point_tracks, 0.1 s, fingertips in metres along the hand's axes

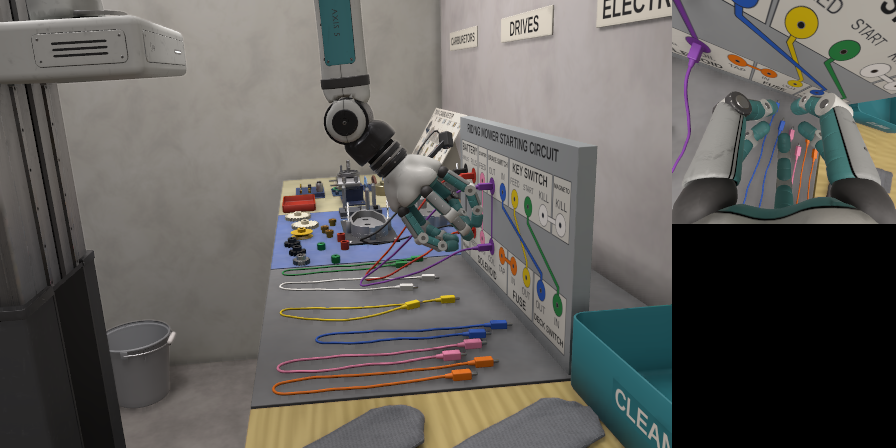R 200 12 931, 71 70 5, -39 47 -79, 37, tips 0 -26 146, 25 -8 146, 16 22 146, -15 22 146, -25 -9 147. Base. Camera 416, -6 -97 -25
0: (407.0, 177.7, 0.924)
1: (464.0, 222.0, 0.953)
2: (455.9, 239.0, 0.908)
3 thumb: (0.000, -0.026, 0.146)
4 index: (0.025, -0.008, 0.146)
5 middle: (0.016, 0.022, 0.146)
6 ring: (-0.015, 0.022, 0.146)
7 little: (-0.025, -0.009, 0.147)
base: (0.000, 0.000, 0.000)

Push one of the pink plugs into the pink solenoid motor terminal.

0: (412.3, 199.4, 0.895)
1: (469.9, 247.3, 0.921)
2: (460.0, 265.5, 0.876)
6 ring: (-0.015, 0.021, 0.146)
